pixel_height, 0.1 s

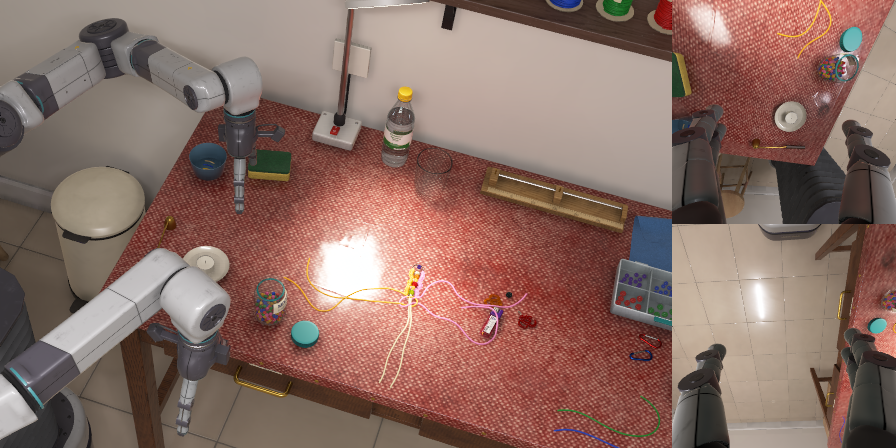R -112 1372 782, 0 100 0, 30 0 95, 126, tips 0 -75 146, 12 74 147, -12 74 147. L -75 1445 1287, 5 99 -16, -4 -16 -99, 126, tips 0 75 145, 12 -74 147, -12 -74 147. Camera 1662, 6 77 63, 100 -7 0

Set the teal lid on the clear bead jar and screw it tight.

R200386290500500500500 L244197215500502496500
